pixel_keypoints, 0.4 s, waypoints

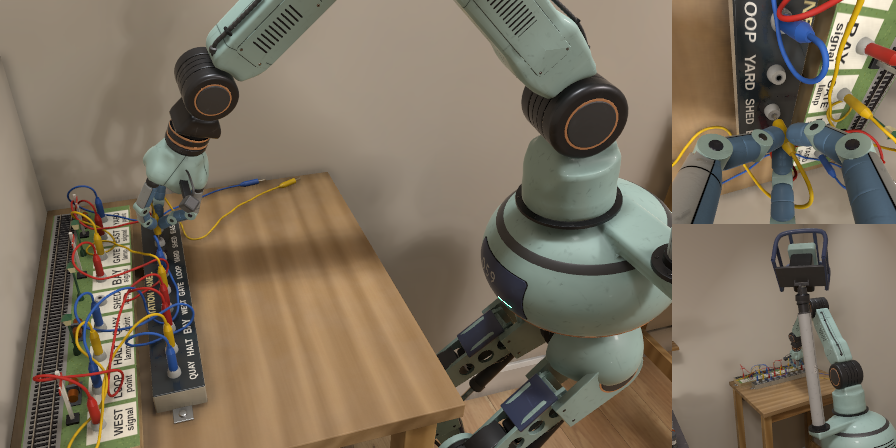R -276 -9 977, -42 71 57, -90 -42 -14, 5, tips 0 -8 144, 11 5 145, -10 4 145. Base. Camera 612, 0 -83 -55

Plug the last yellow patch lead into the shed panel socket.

R344407502329498501317490502t500512493i481490488m519491488 B500500500
